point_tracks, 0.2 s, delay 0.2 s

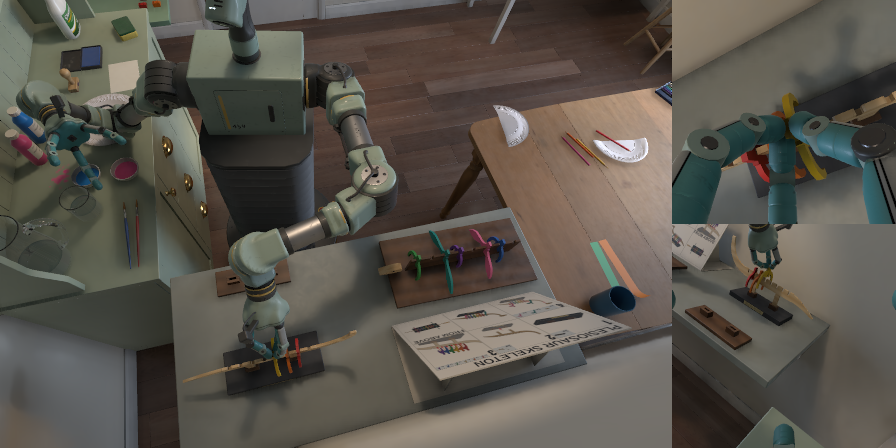R -573 -144 881, 69 69 -22, -72 67 -16, 142, tips 0 -82 147, 71 41 147, -71 41 147. L -133 274 811, 10 91 41, -96 20 -21, 2, tips 0 13 146, 6 -4 146, -6 -5 144. Base. Camera 1017, 5 -43 -90
0: (63.9, 129.0, 0.907)
1: (119.1, 139.4, 0.893)
2: (62.2, 184.1, 0.868)
3: (0.000, -0.082, 0.147)
4: (0.071, 0.041, 0.147)
5: (-0.071, 0.041, 0.147)
10: (263.6, 304.4, 0.762)
11: (268.6, 351.3, 0.808)
12: (278.7, 348.5, 0.813)
13: (0.000, 0.013, 0.146)
14: (0.006, -0.004, 0.146)
15: (-0.006, -0.005, 0.144)
base: (0.000, 0.000, 0.000)

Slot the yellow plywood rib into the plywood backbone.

0: (63.8, 129.0, 0.907)
1: (119.1, 139.6, 0.893)
2: (62.1, 184.2, 0.868)
10: (264.0, 305.7, 0.773)
11: (269.4, 351.7, 0.820)
12: (278.4, 349.2, 0.824)
13: (0.000, 0.000, 0.140)
14: (-0.001, 0.004, 0.142)
15: (0.002, 0.003, 0.138)
